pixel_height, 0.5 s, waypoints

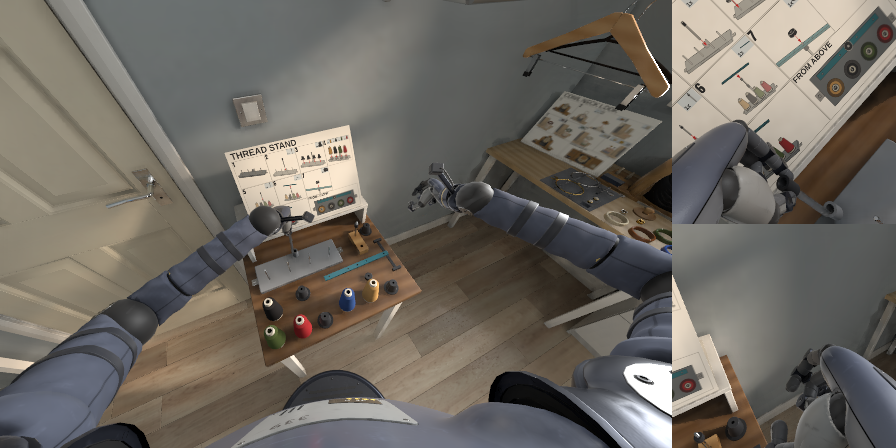R 232 493 501, -53 82 24, 41 -1 91, 19, tips 17 23 106, 17 70 108, 7 44 74, -10 40 66, -22 39 60. L -156 592 461, 4 100 7, 10 7 -99, 1, tips 10 -35 123, 16 -57 125, 6 -45 63, -10 -43 56, -22 -42 50. Base. Camera 766, 0 77 64, 100 0 0

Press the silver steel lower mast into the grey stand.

R409199272500500500500t500500500i500500500m500500500r500500500l501500499 L288228178499500500499t514467485i507534481m500500500r500500500l500500500 B500500500
